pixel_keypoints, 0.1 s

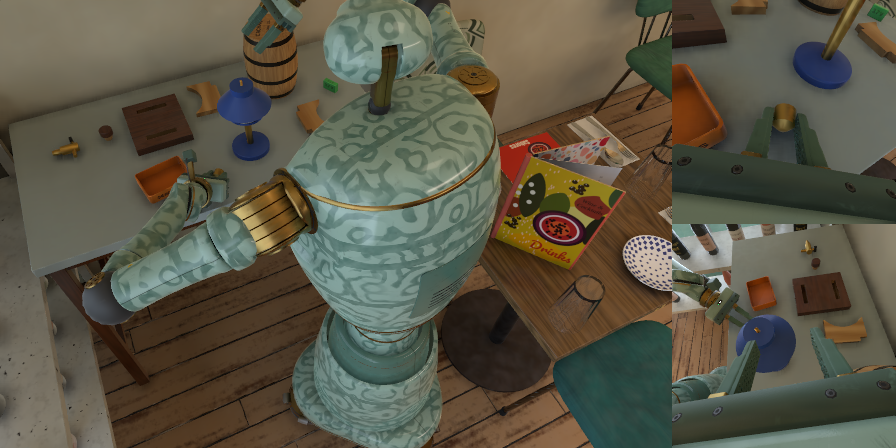R -190 -429 1232, -68 64 36, -47 -76 45, 60. L -299 -120 1336, 13 -36 93, 99 14 -8, 25. Base. Camera 1850, 2 -59 -81

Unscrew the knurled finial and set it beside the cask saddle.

R451162500 L364443491388423492374420491 B500500500
